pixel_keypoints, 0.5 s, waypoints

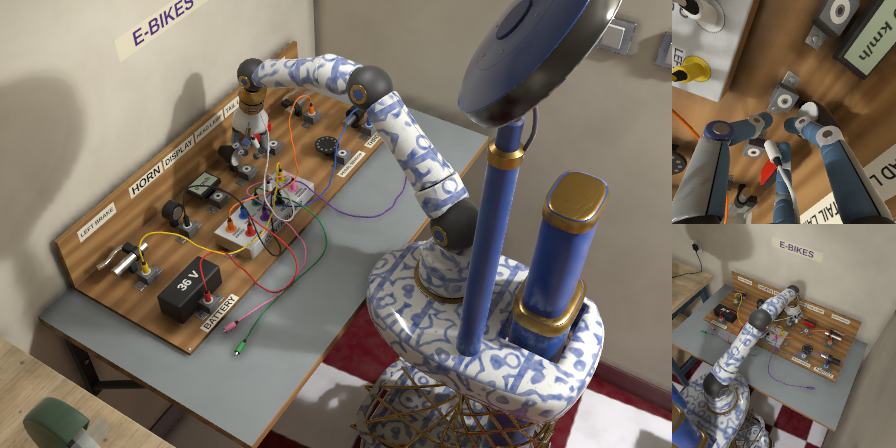R -225 -191 1985, -13 63 77, -83 -49 26, 25, tips 0 -23 147, 8 4 147, -25 14 146. Base. Camera 1387, -1 -69 -72

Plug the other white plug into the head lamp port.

R417305449419363453411356451t500512499i493496499m507495500 B500500500
